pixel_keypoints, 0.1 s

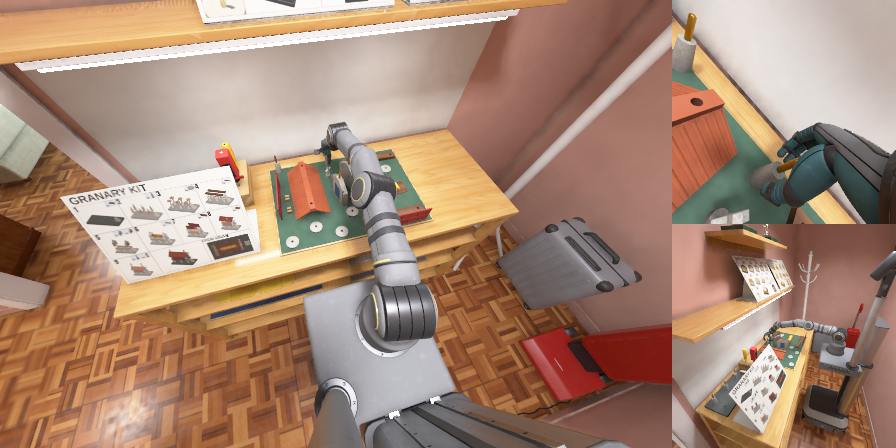R -37 -281 948, 0 53 85, -31 -81 50, 36, tips 13 15 104, 18 64 105, 4 63 105. Base. Head -15 58. Camera 715, 0 -53 -85

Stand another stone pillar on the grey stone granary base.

R489364504492408500488393507t500500500i500500500m500500500
